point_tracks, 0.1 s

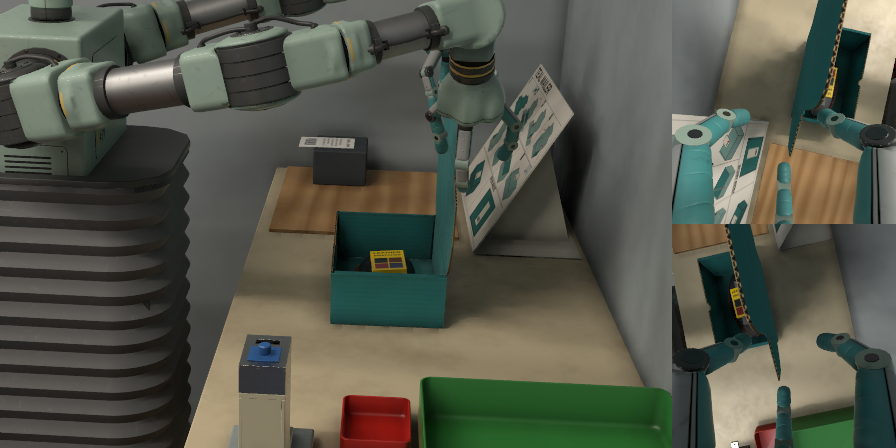R 188 -90 1558, 6 73 68, 71 45 -54, 83, tips 0 -49 147, 43 25 147, -43 25 146. L 201 -199 1865, 3 100 -7, -76 -2 -65, 85, tips 0 51 146, 44 -26 146, -44 -25 147. Base. Camera 707, 3 -94 -34
0: (470.3, 89.6, 1.476)
1: (440.4, 143.9, 1.586)
2: (497.6, 174.3, 1.530)
3: (0.000, -0.049, 0.147)
4: (0.043, 0.025, 0.147)
5: (-0.043, 0.025, 0.146)
10: (451.6, 34.1, 1.874)
11: (432.6, 101.6, 1.831)
12: (475.8, 107.1, 1.900)
13: (0.000, 0.051, 0.146)
14: (0.044, -0.026, 0.146)
15: (-0.044, -0.025, 0.147)
base: (0.000, 0.000, 0.000)

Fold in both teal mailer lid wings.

0: (471.3, 93.1, 1.479)
1: (439.2, 147.0, 1.588)
2: (498.1, 177.3, 1.535)
3: (0.000, -0.050, 0.147)
5: (-0.044, 0.025, 0.146)
10: (452.0, 37.5, 1.874)
11: (431.9, 104.8, 1.832)
12: (476.5, 110.5, 1.898)
13: (0.000, 0.050, 0.146)
